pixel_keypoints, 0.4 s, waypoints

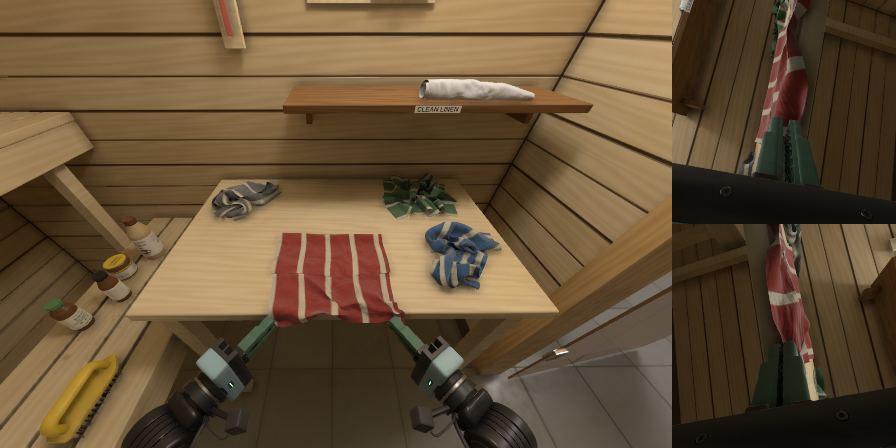R 124 210 465, -54 -50 68, -2 -80 -60, 2. L -141 209 461, 54 -52 66, 0 79 61, 5. Base. Head 0 42. Camera 1264, 0 -74 -67

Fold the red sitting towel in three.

R608733500558652496559646504 L384738501438663527432639471 E499500
